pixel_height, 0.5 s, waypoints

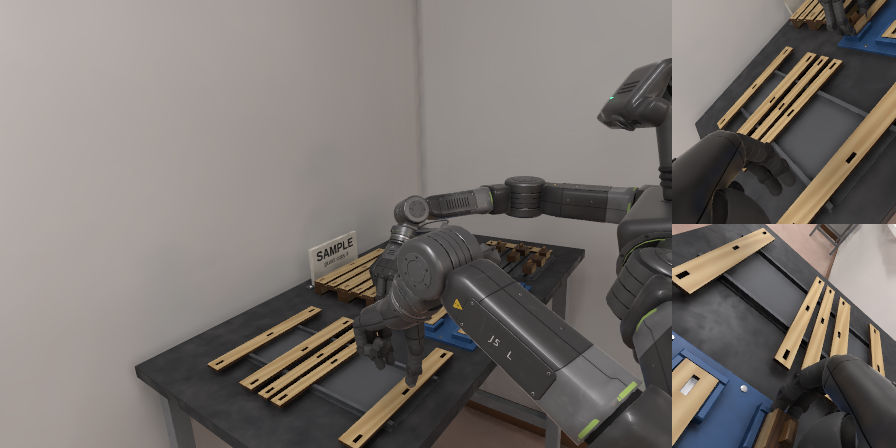R 100 465 940, -1 100 0, -65 -1 -76, 31, tips 15 23 124, 24 69 125, 6 69 125, -10 42 56, -22 42 51. L 57 374 554, 0 100 0, 53 0 -85, 41, tips 15 -19 125, 24 -75 126, 6 -75 126, -10 -40 66, -21 -39 60. Base. Camera 502, -2 27 96, 100 8 0

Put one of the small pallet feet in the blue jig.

R395301041500500500507t500496500i500504500m500504500r500500500l500500500 L396366128500500500501t500500500i500500500m500500500r500500500l500500500 B500500500
